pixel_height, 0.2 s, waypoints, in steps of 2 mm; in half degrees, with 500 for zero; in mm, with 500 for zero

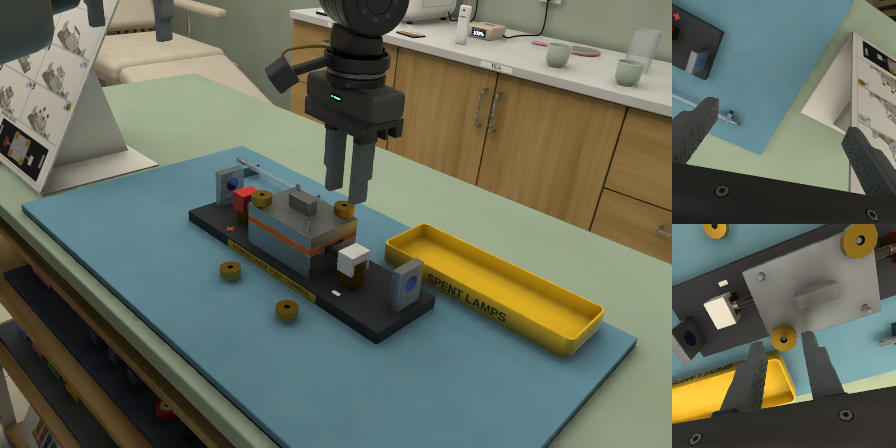R 31 287 624, 0 100 0, -63 0 78, 32. L -259 161 809, 0 100 0, -87 0 49, 110. Camera 1258, 3 48 88, 100 -7 0

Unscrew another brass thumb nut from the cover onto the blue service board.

R345187484501505500500 L128023549500500500500
